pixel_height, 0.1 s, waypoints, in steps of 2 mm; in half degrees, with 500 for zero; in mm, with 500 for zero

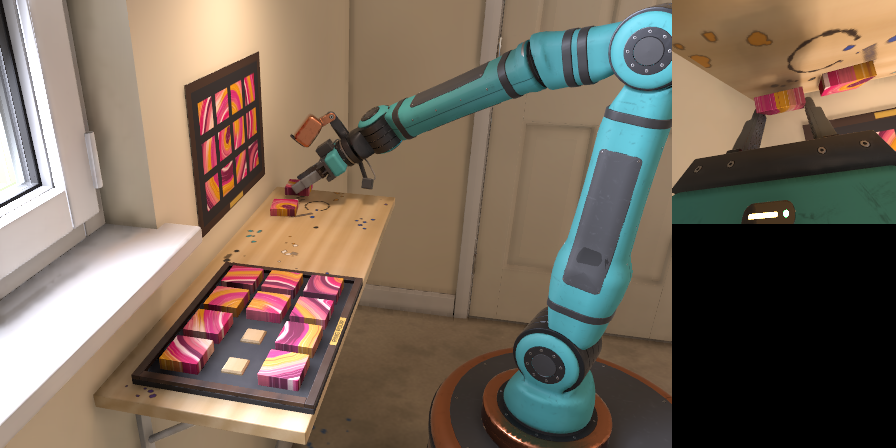R -79 495 1284, -80 59 11, -14 0 -99, 54. Camera 1372, 0 42 91, 100 0 0

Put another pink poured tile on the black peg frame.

R293180454500500500490
